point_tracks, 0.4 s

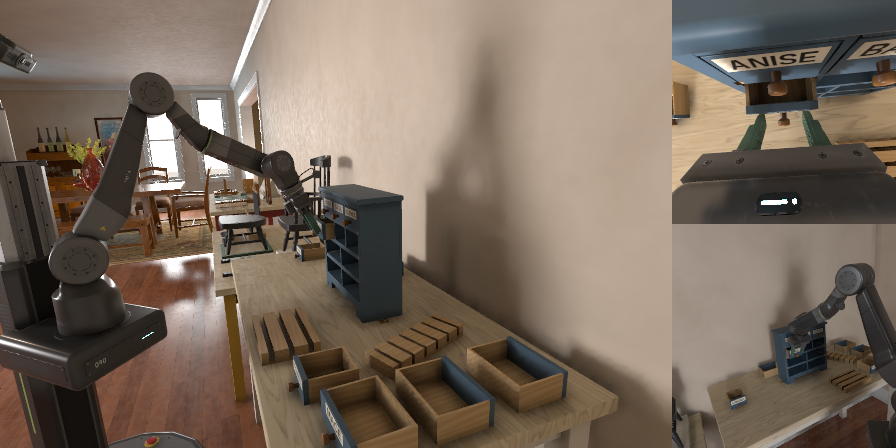R -69 10 1151, 45 83 33, 32 19 -93, 52. Base. Camera 1252, -4 -98 -21
0: (294.3, 193.7, 1.112)
1: (310.1, 224.1, 1.184)
2: (316.1, 228.7, 1.117)
base: (0.000, 0.000, 0.000)

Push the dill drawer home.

0: (304.3, 192.2, 1.121)
1: (319.3, 222.4, 1.194)
2: (325.8, 226.9, 1.127)
